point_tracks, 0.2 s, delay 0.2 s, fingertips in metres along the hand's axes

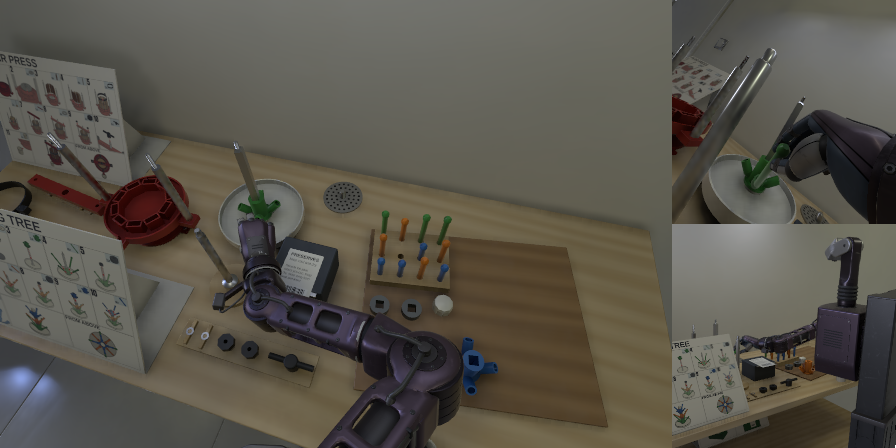R -177 13 737, -28 -17 95, -8 -98 -20, 5, tips 13 29 105, 20 48 105, 4 45 105, -9 36 47, -19 35 42. Base. Camera 747, -5 -56 -83
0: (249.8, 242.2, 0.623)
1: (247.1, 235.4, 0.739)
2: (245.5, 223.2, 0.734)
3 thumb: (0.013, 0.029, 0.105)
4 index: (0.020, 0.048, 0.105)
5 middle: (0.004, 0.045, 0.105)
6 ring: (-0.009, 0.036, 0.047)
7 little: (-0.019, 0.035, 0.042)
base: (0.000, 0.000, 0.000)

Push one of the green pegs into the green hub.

0: (249.8, 241.5, 0.623)
1: (247.0, 233.5, 0.739)
2: (245.7, 223.8, 0.735)
3 thumb: (0.012, 0.036, 0.102)
4 index: (0.020, 0.045, 0.104)
5 middle: (0.004, 0.040, 0.102)
7 little: (-0.019, 0.035, 0.043)
